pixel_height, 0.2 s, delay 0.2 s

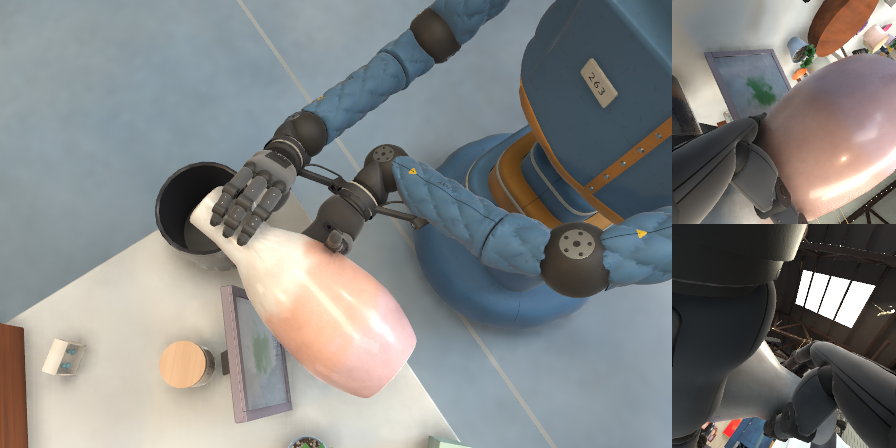R -132 813 193, -52 2 -86, 9 -99 -8, 56, tips 16 7 124, 26 79 124, 6 80 125, -16 81 121. L -53 830 137, -43 -68 -60, 51 -73 45, 96, tips 17 36 107, 32 -130 106, 6 -131 107, -20 -131 104. Camera 1127, -1 97 25, 100 1 0

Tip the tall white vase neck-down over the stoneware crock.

R235227290474501482485t507546488i498478495m500486497r500495499 L293269298473500484500t500500499i499507505m500500500r500500500
